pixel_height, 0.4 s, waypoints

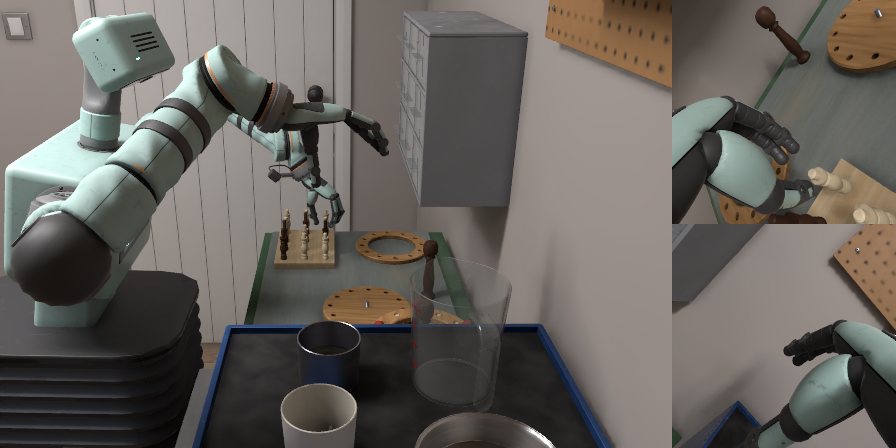R 16 265 836, 43 90 8, 89 -43 17, 81, tips 13 -10 103, 18 89 104, 3 90 105. L -28 585 1397, 0 100 0, -96 0 29, 24, tips 12 -21 104, 20 -58 106, 5 -58 105. Base. Camera 710, 0 39 92, 100 0 0

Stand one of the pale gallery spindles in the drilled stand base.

Rt500500500i500500500m500500500 L324238079500500500501t500500500i500500500m500500500 B500500500
